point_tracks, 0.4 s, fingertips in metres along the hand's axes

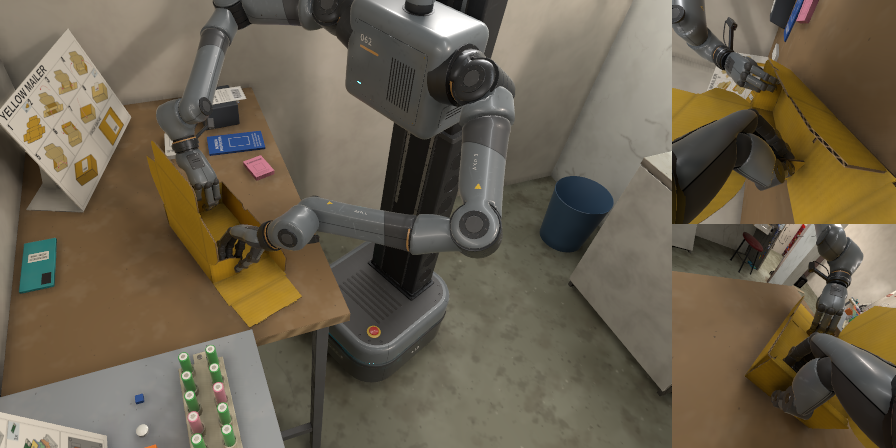R -335 -62 1288, -15 73 67, 63 59 -51, 19, tips 16 29 123, 25 64 124, 6 64 124, -13 41 56. L -230 90 1155, -48 77 43, 63 64 -44, 0, tips 16 -35 123, 24 -47 123, 6 -51 124, -14 -58 119. Base. Camera 1743, 5 -69 -72
0: (203.5, 160.9, 1.208)
1: (201.1, 194.7, 1.298)
2: (208.6, 203.2, 1.278)
3 thumb: (0.016, 0.029, 0.123)
4 index: (0.025, 0.064, 0.124)
5 middle: (0.006, 0.064, 0.124)
6 ring: (-0.013, 0.041, 0.056)
10: (256.7, 222.1, 1.104)
11: (237.6, 265.0, 1.151)
12: (232.8, 259.1, 1.160)
13 thumb: (0.016, -0.035, 0.123)
14 index: (0.024, -0.047, 0.123)
15 middle: (0.006, -0.051, 0.124)
16 ring: (-0.014, -0.058, 0.119)
base: (0.000, 0.000, 0.000)

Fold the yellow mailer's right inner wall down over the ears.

0: (202.7, 164.1, 1.218)
1: (201.3, 196.7, 1.311)
2: (209.3, 205.9, 1.289)
3 thumb: (0.017, 0.027, 0.123)
4 index: (0.025, 0.066, 0.125)
5 middle: (0.006, 0.065, 0.125)
6 ring: (-0.013, 0.041, 0.070)
10: (256.3, 223.8, 1.108)
11: (237.7, 266.5, 1.155)
12: (233.0, 260.7, 1.164)
13 thumb: (0.021, -0.059, 0.113)
14 index: (0.023, -0.031, 0.113)
15 middle: (0.006, -0.041, 0.119)
16 ring: (-0.013, -0.058, 0.119)
base: (0.000, 0.000, -0.001)
